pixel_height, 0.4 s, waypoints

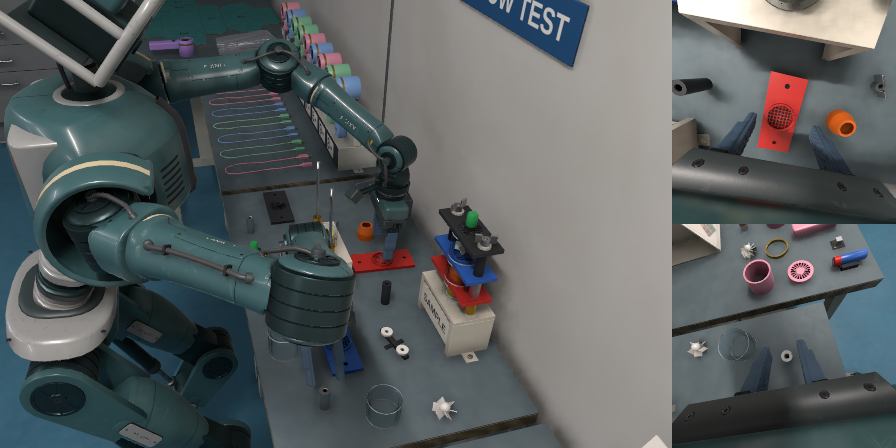R 2 714 594, 16 80 -58, -96 0 -26, 36. L 119 737 971, -6 100 -1, -19 0 98, 74. Base. Camera 790, 2 58 81, 100 -3 0

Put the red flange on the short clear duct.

R324374076 L383246043500500499500 B500500500
